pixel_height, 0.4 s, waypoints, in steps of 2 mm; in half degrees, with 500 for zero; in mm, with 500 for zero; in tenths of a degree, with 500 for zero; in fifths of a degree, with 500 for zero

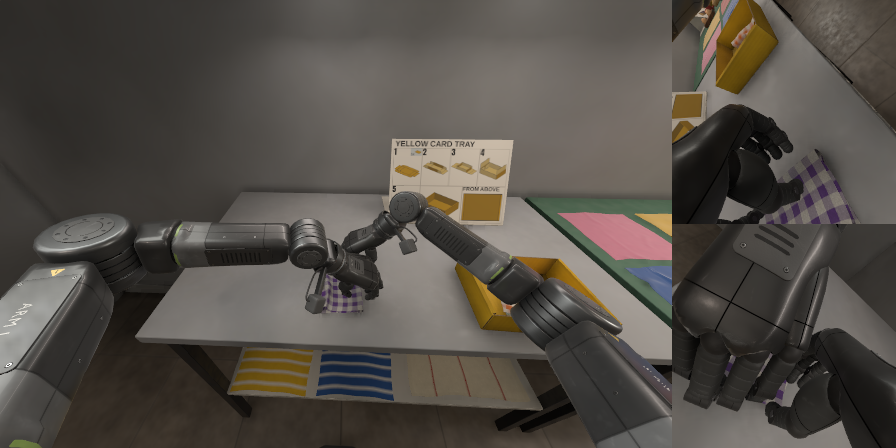R 55 472 401, 0 100 0, -100 0 3, 30, tips 15 25 124, 21 70 125, 4 70 125, -12 70 121, -27 72 109. L 53 473 325, 0 97 22, -100 0 2, 31, tips 15 -24 125, 21 -70 126, 4 -70 125, -12 -71 122, -27 -73 109. Base. Head 2 34. Camera 1360, 0 62 79, 100 0 0

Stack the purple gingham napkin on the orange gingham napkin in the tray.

R355274431500501501501t500499500i500501500m500500500r500500500l500500500 L356299431500502500501t500501500i500500500m500500500r500500500l500500500 B500500500 E499500
